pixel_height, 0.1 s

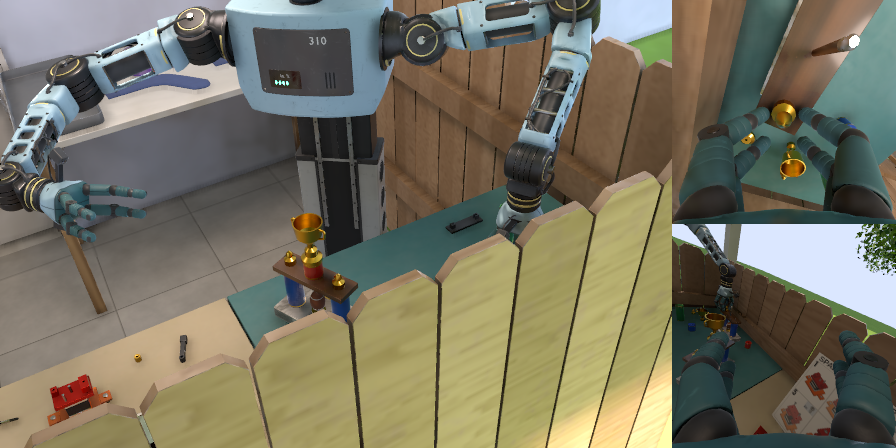R -421 647 875, 93 7 -37, -32 -35 -88, 112, tips 19 -66 131, 19 66 131, -19 66 131, -19 -66 131. L 284 880 965, 0 100 0, -78 0 62, 30, tips 19 23 131, 19 -23 131, -19 -23 131, -19 23 131. Base. Camera 1035, -5 62 78, 100 8 0

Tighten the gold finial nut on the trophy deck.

R114213389500500500500 L516257155500500500490t500496500i500506500m500505500r500495500 B500500500
